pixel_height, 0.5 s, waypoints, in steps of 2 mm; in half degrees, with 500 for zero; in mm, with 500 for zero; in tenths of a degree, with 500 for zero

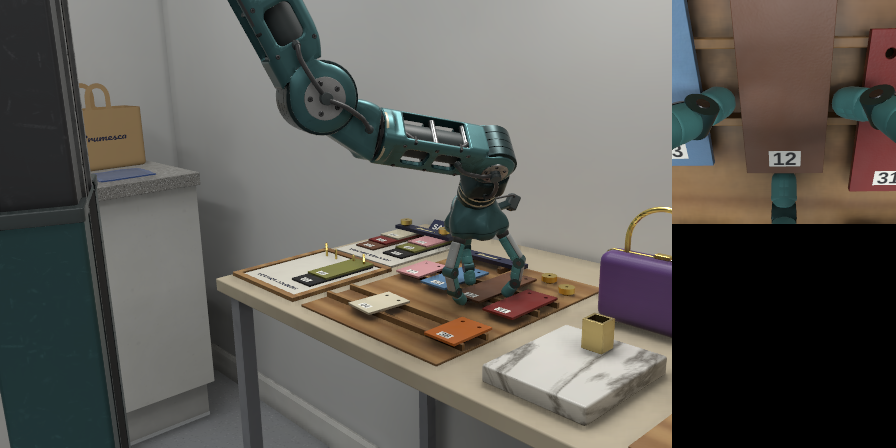R 216 367 1008, 7 100 6, 14 5 -99, 69, tips 0 -43 153, 37 21 152, -37 21 152. Base. Camera 1193, -1 24 97, 100 4 0

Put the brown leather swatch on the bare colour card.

R480287411494500507501t500500500i499500500m500500500 B500500500
